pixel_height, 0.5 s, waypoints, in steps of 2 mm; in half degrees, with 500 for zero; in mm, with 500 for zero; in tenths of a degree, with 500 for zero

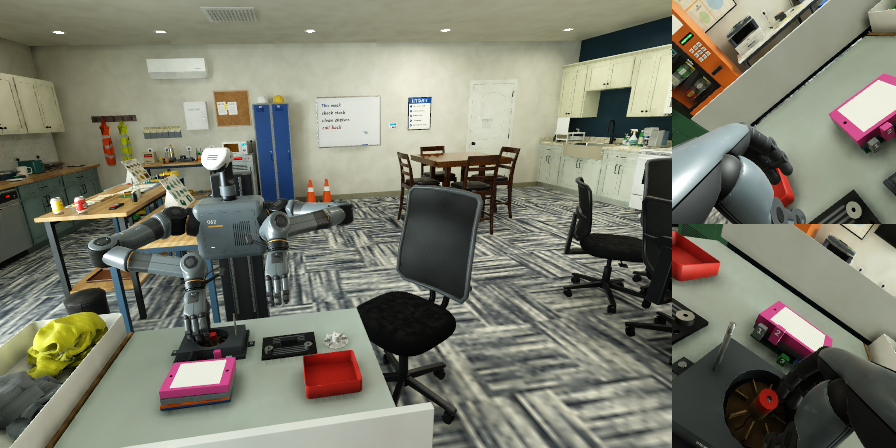R -439 633 983, 9 100 1, 14 -1 -99, 37, tips 16 20 123, 26 74 125, 6 74 124, -15 73 121. L -200 499 948, 0 100 -1, -13 1 99, 37, tips 17 -20 124, 26 -73 125, 6 -74 124, -15 -74 121. Base. Camera 1491, -1 28 96, 100 4 0

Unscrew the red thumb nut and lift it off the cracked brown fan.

R225327429500500500499t500500500i500497499m500499500r500500500 L275296496500499500499t500499500i500500500m500500500r500500500 B500500499
